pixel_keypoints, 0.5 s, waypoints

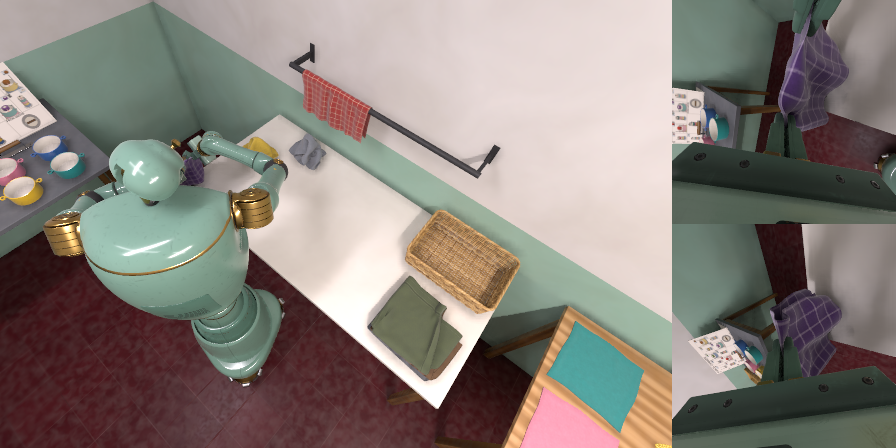R -623 -298 1447, -67 9 74, 52 76 38, 3. L -697 -222 1401, -45 -12 89, 52 77 37, 3. Base. Camera 1288, 6 -51 -86

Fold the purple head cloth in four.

R376401506364408507366412503 L346434506345435503344431506 B500500500
